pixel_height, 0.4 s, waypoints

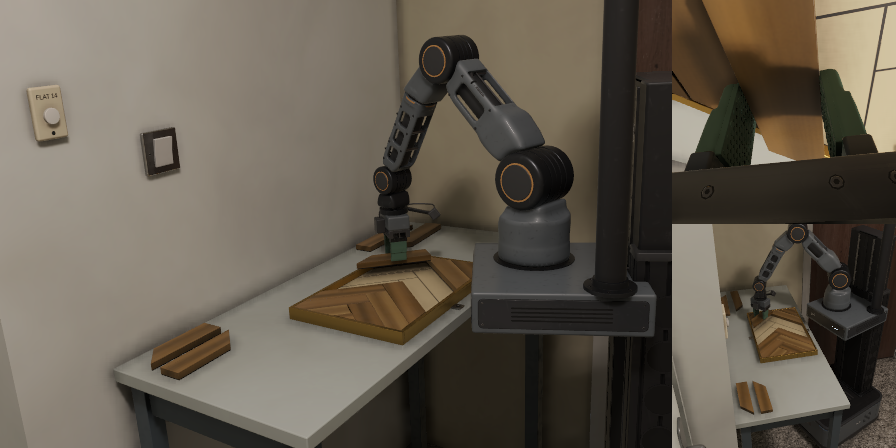R 112 543 1651, 0 100 0, 17 0 -99, 48. Base. Camera 602, -2 27 96, 100 7 0

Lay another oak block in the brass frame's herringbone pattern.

R395256047500500500490 B500500500
